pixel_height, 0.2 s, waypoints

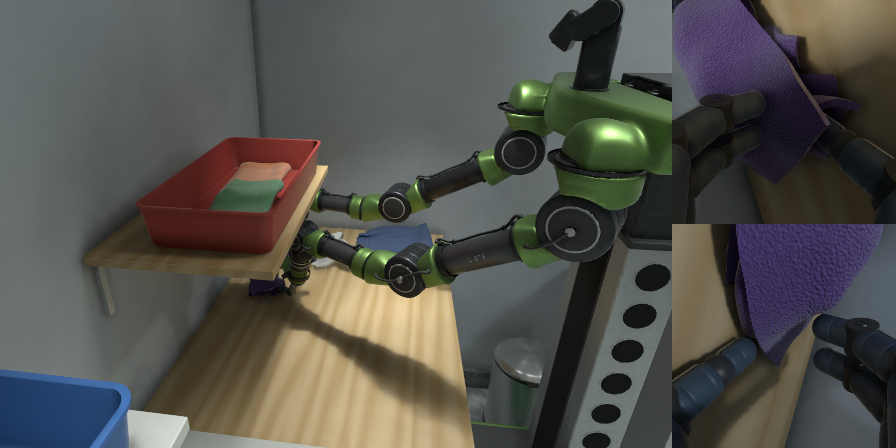R -237 769 1356, -71 63 -32, -57 -78 -27, 35, tips 0 -26 146, 12 26 147, -12 26 147. L -182 759 1190, -55 65 52, 47 76 -45, 25, tips 0 22 146, 12 -20 147, -12 -20 147. Base. Camera 806, 0 43 90, 100 0 0

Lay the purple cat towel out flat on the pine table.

R266256036500500500501t500500500i500500500m500500500 L276280048500500500491t500495500i500506500m500505500 B500500500
